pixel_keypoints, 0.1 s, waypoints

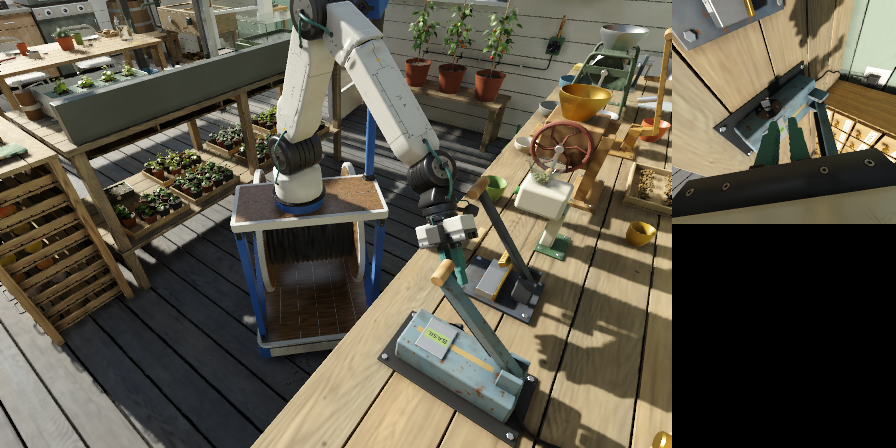R 243 111 725, 20 97 -12, 60 -22 -77, 13. Camera 674, -2 -78 -63

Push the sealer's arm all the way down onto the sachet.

R606464451612556457626554455
